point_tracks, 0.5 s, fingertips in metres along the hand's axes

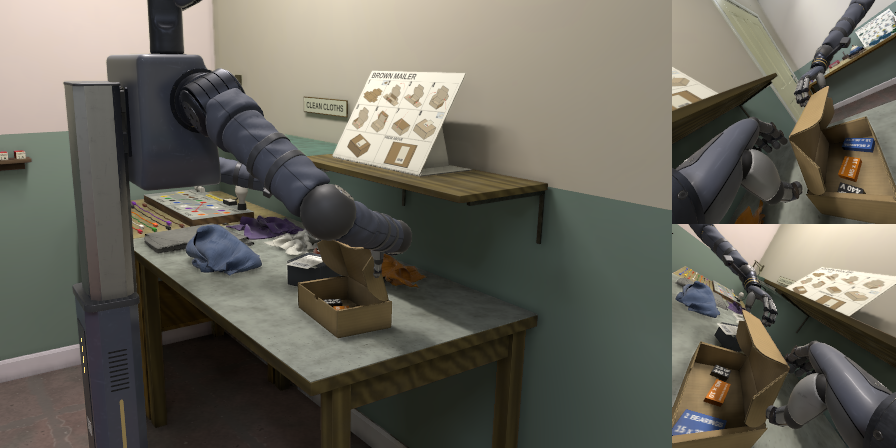R 98 88 1623, -7 70 71, 3 -71 70, 61, tips 15 9 124, 21 84 125, 4 84 126, -12 85 122, -28 87 109. L -12 25 1839, 36 92 -17, -70 39 60, 60, tips 15 -9 124, 21 -84 125, 4 -84 125, -13 -85 121, -27 -87 109. Base. Camera 651, 0 -97 -24
0: (381.6, 224.7, 1.538)
1: (375.8, 272.2, 1.595)
2: (375.4, 247.0, 1.652)
3 thumb: (0.015, 0.009, 0.124)
4 index: (0.021, 0.084, 0.125)
5 middle: (0.004, 0.084, 0.126)
6 ring: (-0.012, 0.085, 0.122)
7 little: (-0.028, 0.087, 0.109)
10: (314.7, 192.1, 1.859)
11: (320.3, 237.6, 1.862)
12: (340.9, 226.4, 1.815)
13 thumb: (0.015, -0.009, 0.124)
14 index: (0.021, -0.084, 0.125)
15 middle: (0.004, -0.084, 0.125)
16 ring: (-0.013, -0.085, 0.121)
17 little: (-0.027, -0.087, 0.109)
base: (0.000, 0.000, 0.000)

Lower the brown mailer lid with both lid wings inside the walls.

0: (364.5, 234.1, 1.555)
1: (362.3, 279.5, 1.619)
2: (359.5, 251.9, 1.673)
3 thumb: (0.015, 0.007, 0.124)
4 index: (0.021, 0.086, 0.125)
5 middle: (0.004, 0.086, 0.126)
6 ring: (-0.012, 0.087, 0.122)
7 little: (-0.028, 0.088, 0.109)
10: (316.5, 203.7, 1.816)
11: (323.8, 250.3, 1.822)
12: (344.7, 237.9, 1.768)
13 thumb: (0.015, -0.007, 0.124)
14 index: (0.021, -0.087, 0.125)
15 middle: (0.004, -0.086, 0.125)
16 ring: (-0.013, -0.087, 0.121)
